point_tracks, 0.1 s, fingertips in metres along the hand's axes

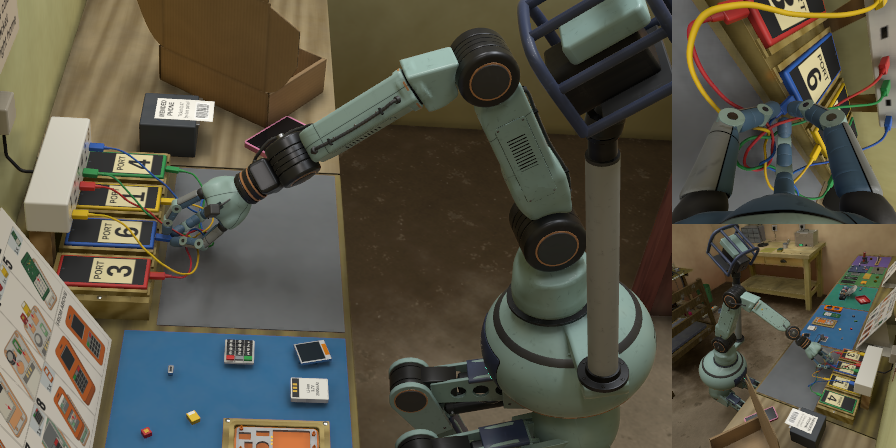R -280 16 1870, -83 49 27, -36 -84 41, 11, tips 0 -14 146, 11 6 147, -12 8 147. Base. Camera 1227, 9 -79 -61
0: (229.2, 197.8, 1.837)
1: (176.6, 239.9, 1.863)
2: (171.2, 224.6, 1.876)
3 thumb: (0.000, -0.014, 0.146)
4 index: (0.011, 0.006, 0.147)
5 middle: (-0.012, 0.008, 0.147)
base: (0.000, 0.000, 0.000)

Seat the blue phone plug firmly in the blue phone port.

0: (229.5, 198.4, 1.837)
1: (175.8, 237.8, 1.865)
2: (172.0, 227.1, 1.874)
3 thumb: (0.000, -0.010, 0.147)
4 index: (0.006, 0.003, 0.147)
5 middle: (-0.007, 0.005, 0.147)
